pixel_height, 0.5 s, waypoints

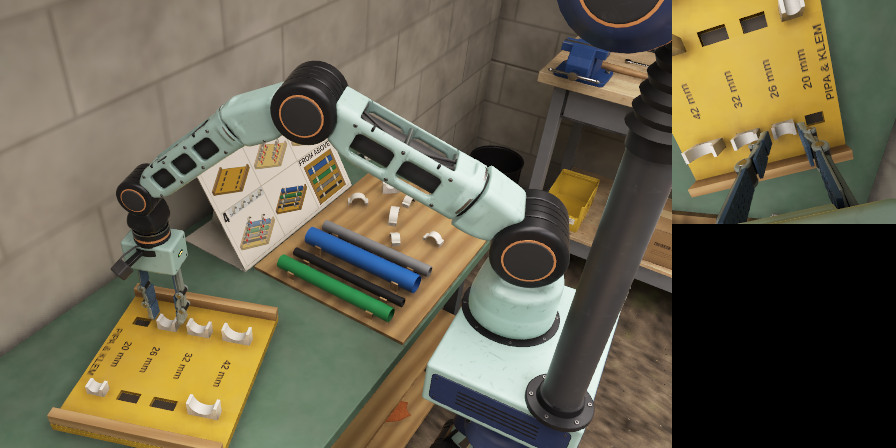R -304 879 861, 0 100 0, -98 0 21, 45. Base. Camera 943, 1 61 79, 100 -2 0

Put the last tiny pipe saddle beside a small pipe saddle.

R244259087502497499500
